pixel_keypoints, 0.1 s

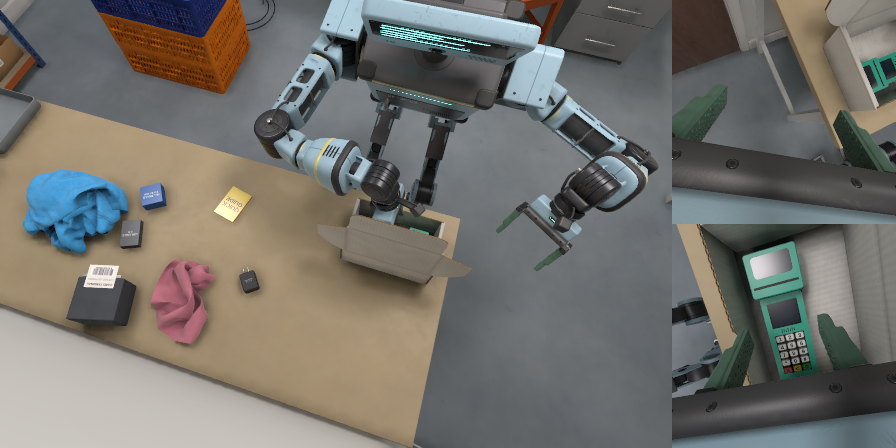R 160 1 1074, 29 48 83, -33 86 -38, 67. L 440 54 960, -45 64 62, -61 -73 31, 110. Base. Camera 1848, 1 -40 -92

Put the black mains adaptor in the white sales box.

R531452486548471484536511485 L722483500 B500500500
